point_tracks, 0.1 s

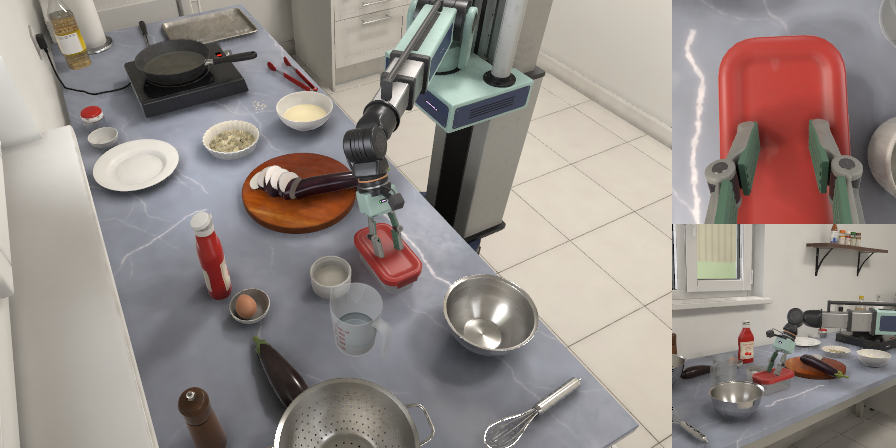R 113 49 1139, 24 92 30, -89 33 -32, 36. Camera 922, -2 -71 -71
0: (375.4, 193.3, 1.103)
1: (398.3, 241.0, 1.148)
2: (376.1, 249.9, 1.130)

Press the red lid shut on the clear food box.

0: (375.4, 197.3, 1.111)
1: (398.0, 244.6, 1.156)
2: (375.9, 253.4, 1.138)
